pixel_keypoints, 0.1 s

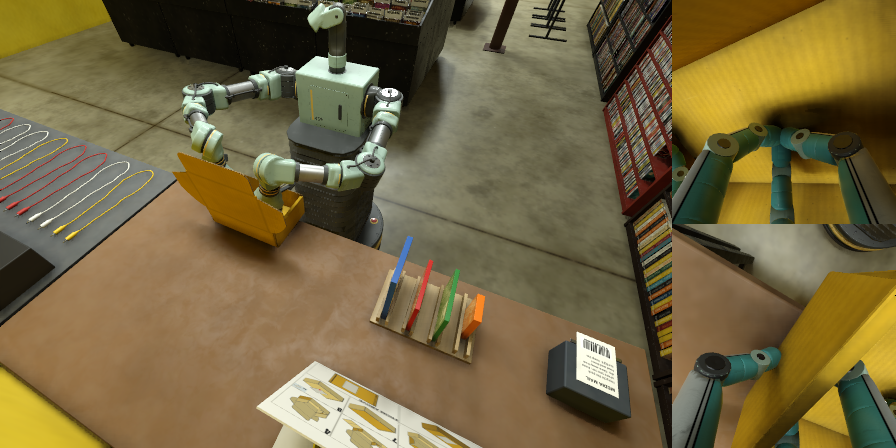R -366 -80 1038, 0 65 76, 91 32 -27, 4, tips 0 -11 143, 5 8 142, -4 8 142. L -232 -19 1002, -25 54 80, 93 37 4, 0, tips 0 4 142, 6 -6 144, -6 -6 144. Base. Camera 768, 0 -65 -76

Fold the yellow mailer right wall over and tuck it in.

R383427506393465505395467507t500502499i498497498m502497498 L432461507433495507428491507t500497499i491508494m508508495 B500500500
